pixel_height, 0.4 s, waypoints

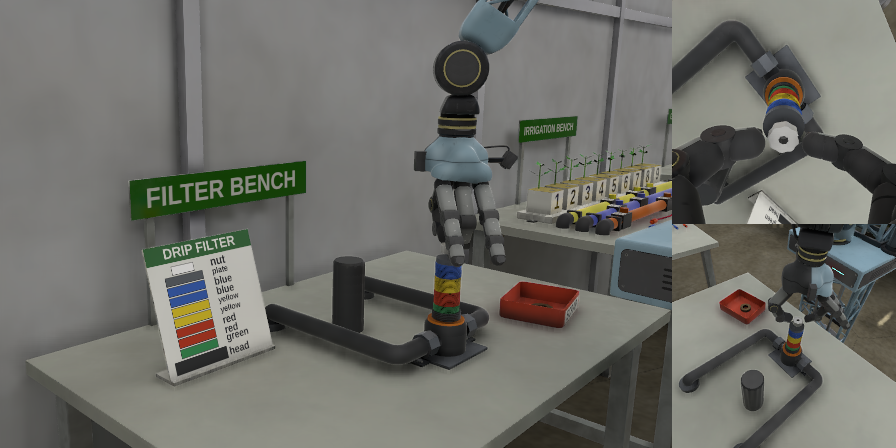R 188 264 1069, 0 100 0, 15 0 -99, 31, tips 0 -28 158, 30 125 157, 0 26 160, -30 125 157. Camera 448, 0 21 98, 100 -1 0

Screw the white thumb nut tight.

R449244184500417500499t500500500i500500500m500500500r500499500
